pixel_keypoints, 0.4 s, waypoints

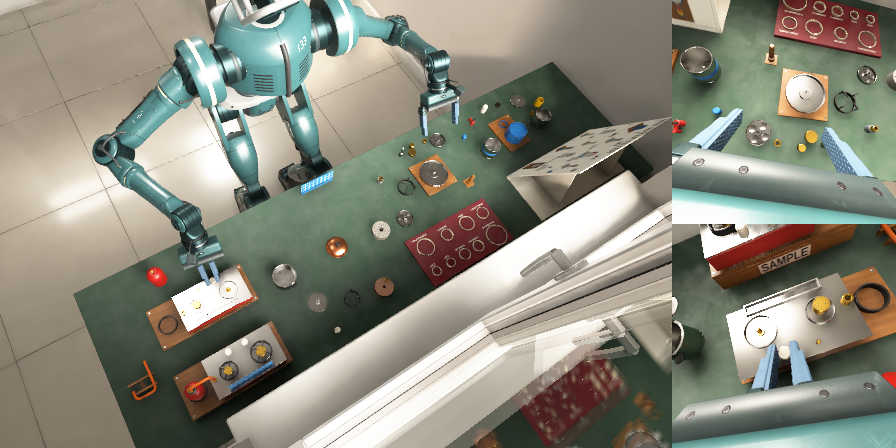R -352 156 1252, 17 82 54, -91 34 -23, 17. L 343 -324 1457, 17 80 57, -89 37 -26, 110. Base. Camera 1299, 9 -39 -92

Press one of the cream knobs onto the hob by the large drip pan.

R364534515381581514374585517 L601301499586363499618344499 B500500500
